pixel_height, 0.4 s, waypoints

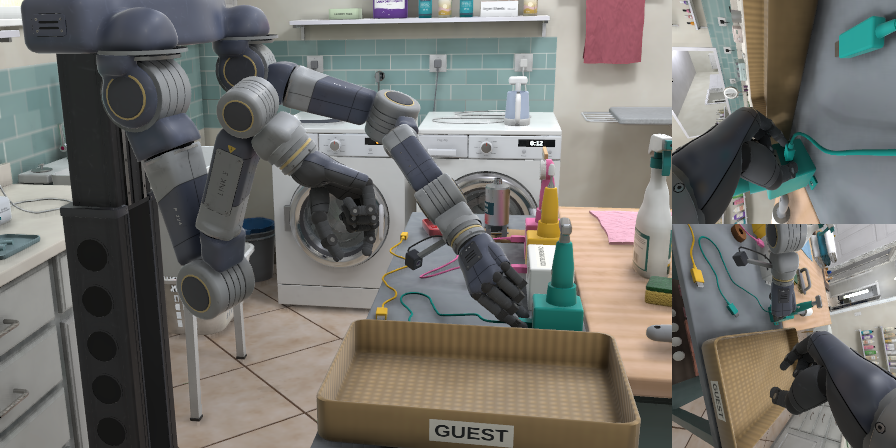R 15 324 1039, 18 90 -39, 90 0 43, 16, tips 15 25 124, 15 69 125, 6 43 74, -10 40 66, -22 39 60. L 273 473 1139, 71 68 -18, 27 -3 96, 15, tips 15 -27 124, 15 -69 125, 6 -44 69, -10 -41 61, -22 -40 55. Base. Camera 517, -1 27 96, 100 2 0

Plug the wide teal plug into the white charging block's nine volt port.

R352248191500499499501t500501500i501501500m500500500r500500499l500500500 L518315048500500500501t500501500i500500500m500501505r500500503l500500503 B500500500
